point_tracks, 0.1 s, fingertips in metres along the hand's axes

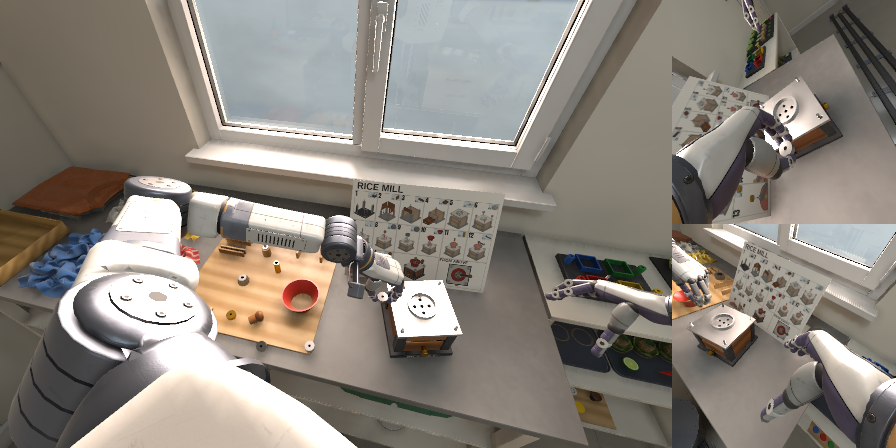R 469 191 567, -43 70 57, -17 -68 71, 96, tips 15 -12 123, 21 106 124, 4 106 125, -13 107 122, -28 104 102. L 111 174 689, -1 72 69, -99 7 -8, 17, tips 15 -31 124, 24 -63 125, 6 -64 125, -10 -43 56, -22 -42 51. Base. Camera 753, 0 -72 -69
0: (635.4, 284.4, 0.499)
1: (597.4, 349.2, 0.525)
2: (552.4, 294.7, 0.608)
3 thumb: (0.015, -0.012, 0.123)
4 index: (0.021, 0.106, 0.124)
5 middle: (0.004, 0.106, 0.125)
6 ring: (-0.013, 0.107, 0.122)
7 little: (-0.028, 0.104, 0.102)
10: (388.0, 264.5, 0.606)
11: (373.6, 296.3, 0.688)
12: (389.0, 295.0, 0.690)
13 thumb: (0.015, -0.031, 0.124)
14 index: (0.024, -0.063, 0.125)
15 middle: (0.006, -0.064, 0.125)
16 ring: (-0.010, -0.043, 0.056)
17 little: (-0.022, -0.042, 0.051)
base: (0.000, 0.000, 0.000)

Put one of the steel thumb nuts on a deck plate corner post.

0: (635.9, 284.8, 0.498)
1: (597.7, 349.5, 0.525)
2: (552.6, 294.9, 0.608)
10: (414.5, 251.5, 0.611)
11: (400.8, 285.1, 0.692)
12: (409.4, 283.0, 0.696)
13 thumb: (0.016, -0.045, 0.119)
14 index: (0.023, -0.056, 0.123)
15 middle: (0.006, -0.055, 0.122)
17 little: (-0.021, -0.042, 0.051)
